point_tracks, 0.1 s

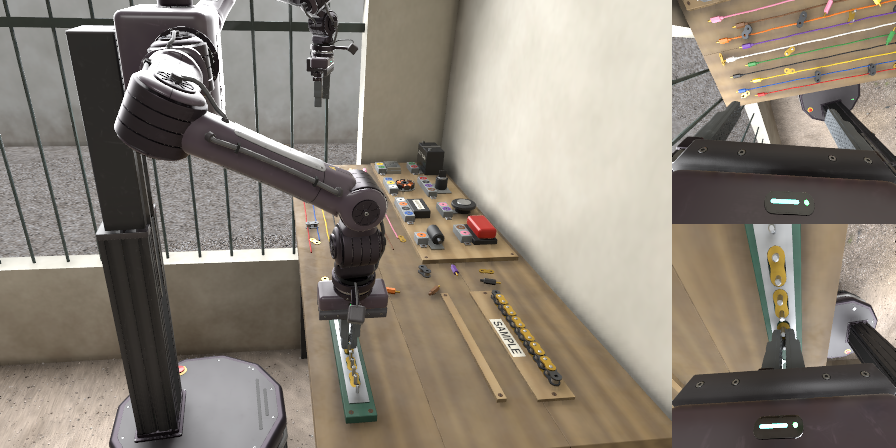R 23 204 867, -4 83 55, -99 3 -11, 5. L -41 -372 1466, -3 90 44, -17 43 -89, 110. Base. Camera 596, 2 -90 -44
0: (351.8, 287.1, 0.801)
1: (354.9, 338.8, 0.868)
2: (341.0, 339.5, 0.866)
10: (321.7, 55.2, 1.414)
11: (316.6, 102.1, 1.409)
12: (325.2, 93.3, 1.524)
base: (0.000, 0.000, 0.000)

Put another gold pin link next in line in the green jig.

0: (351.9, 287.8, 0.800)
1: (353.8, 340.6, 0.865)
2: (342.4, 341.1, 0.863)
10: (321.7, 55.2, 1.415)
11: (316.6, 102.1, 1.409)
12: (325.1, 93.4, 1.525)
